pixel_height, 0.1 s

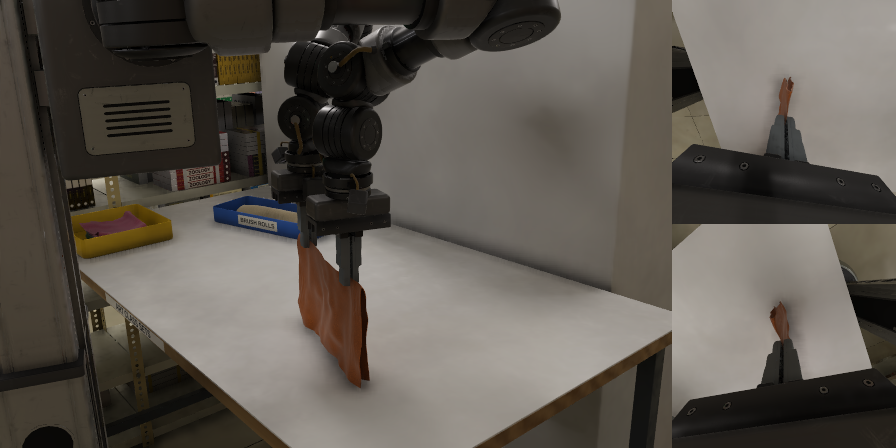R 5 351 895, -2 100 -1, -94 -2 -35, 2. L -60 350 1068, -2 100 -1, 93 2 36, 2. Base. Camera 514, -1 29 96, 100 4 0

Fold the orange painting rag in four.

R360283147498500505498 L318246148498500506498 B500500500
